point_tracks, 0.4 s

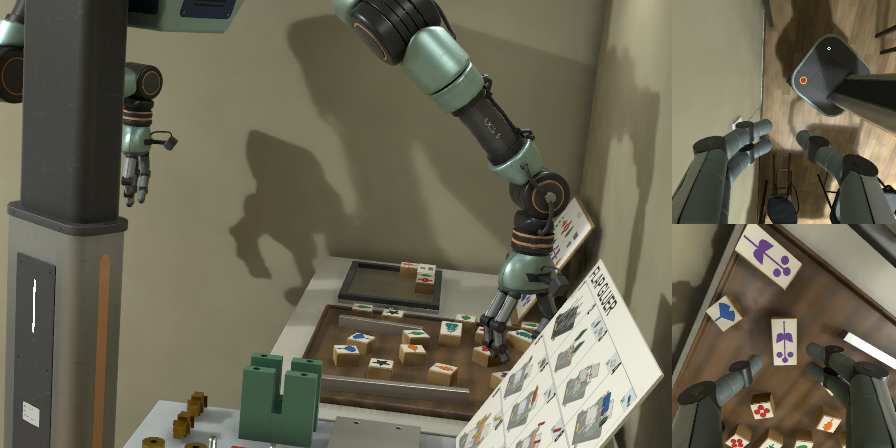R 267 182 1553, -9 97 22, -87 3 -49, 46, tips 0 -32 145, 12 31 146, -12 31 146. L -411 -55 2150, -9 97 21, -8 21 -97, 25, tips 0 22 145, 12 -21 146, -12 -21 146. Base. Camera 560, 9 -97 -21
0: (527.8, 268.2, 1.526)
1: (534.9, 345.1, 1.569)
2: (499.2, 349.2, 1.536)
3: (0.000, -0.032, 0.145)
4: (0.012, 0.031, 0.146)
5: (-0.012, 0.031, 0.146)
10: (135.2, 137.0, 2.124)
11: (129.1, 197.7, 2.127)
12: (135.1, 193.6, 2.172)
13: (0.000, 0.022, 0.145)
14: (0.012, -0.021, 0.146)
15: (-0.012, -0.021, 0.146)
base: (0.000, 0.000, 0.000)

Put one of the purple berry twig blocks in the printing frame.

0: (528.4, 268.8, 1.525)
1: (535.8, 346.2, 1.566)
2: (499.4, 349.8, 1.534)
4: (0.012, 0.032, 0.146)
10: (135.2, 137.0, 2.124)
11: (129.1, 197.7, 2.128)
12: (135.1, 193.6, 2.172)
13: (0.000, 0.023, 0.145)
